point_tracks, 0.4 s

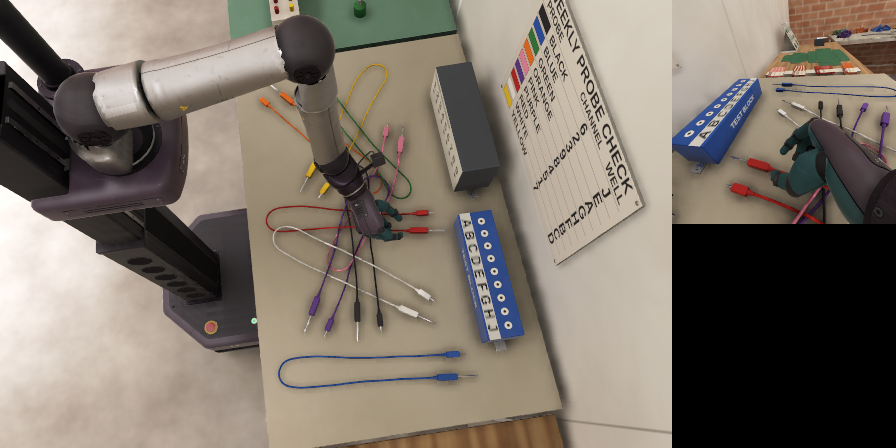R 147 5 1179, 71 23 67, 1 94 -33, 14, tips 15 26 124, 15 67 125, 6 44 74, -10 40 66, -22 39 59. Base. Camera 1168, -5 -33 -94
0: (363.2, 213.0, 1.099)
1: (396.8, 218.5, 1.185)
2: (397.5, 232.2, 1.174)
3: (0.015, 0.026, 0.124)
4: (0.015, 0.067, 0.125)
5: (0.006, 0.044, 0.074)
6: (-0.010, 0.040, 0.066)
7: (-0.022, 0.039, 0.059)
base: (0.000, 0.000, 0.000)

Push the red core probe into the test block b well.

0: (375.7, 213.6, 1.109)
1: (408.3, 219.9, 1.195)
2: (408.8, 232.8, 1.184)
3: (0.015, 0.028, 0.124)
4: (0.015, 0.066, 0.125)
6: (-0.010, 0.040, 0.067)
7: (-0.021, 0.039, 0.060)
